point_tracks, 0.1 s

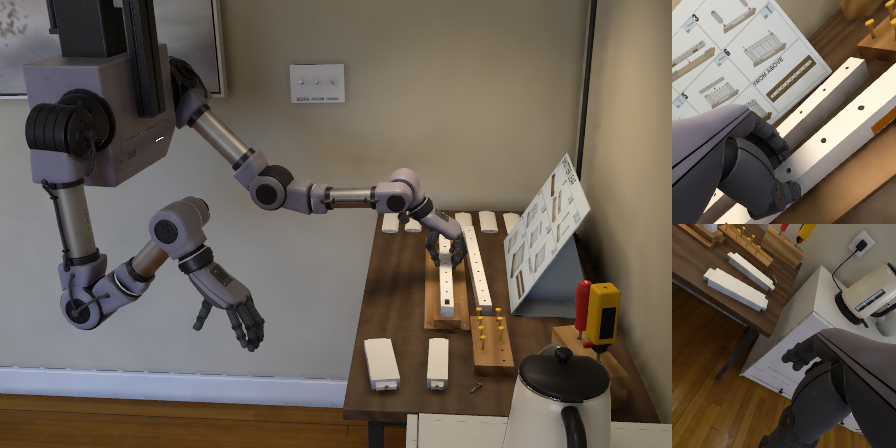R -200 198 1388, -10 93 36, 96 19 -21, 96, tips 15 -12 123, 26 105 124, 5 106 125, -16 106 122, -40 102 103. L 272 95 1869, 6 90 42, -98 -3 20, 21, tips 15 -29 124, 22 -66 125, 5 -65 125, -12 -64 122, -31 -59 109. Base. Camera 853, -3 -93 -37
0: (230.0, 271.7, 1.345)
1: (197.6, 323.8, 1.401)
2: (256.0, 337.6, 1.376)
3: (0.015, -0.012, 0.123)
4: (0.026, 0.105, 0.124)
5: (0.005, 0.106, 0.125)
6: (-0.016, 0.106, 0.122)
7: (-0.040, 0.102, 0.103)
10: (444.7, 217.4, 1.818)
11: (436.1, 260.9, 1.873)
12: (452.9, 261.6, 1.864)
13: (0.015, -0.029, 0.124)
14: (0.022, -0.066, 0.125)
15: (0.005, -0.065, 0.125)
16: (-0.012, -0.064, 0.122)
17: (-0.031, -0.059, 0.109)
base: (0.000, 0.000, 0.000)

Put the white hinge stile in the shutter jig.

0: (230.1, 271.6, 1.345)
1: (197.7, 323.7, 1.401)
2: (256.1, 337.5, 1.376)
10: (445.0, 219.2, 1.821)
11: (439.5, 262.7, 1.874)
12: (450.3, 263.2, 1.869)
13: (0.021, -0.072, 0.102)
14: (0.020, -0.039, 0.113)
15: (0.005, -0.051, 0.119)
16: (-0.012, -0.059, 0.120)
17: (-0.031, -0.060, 0.109)
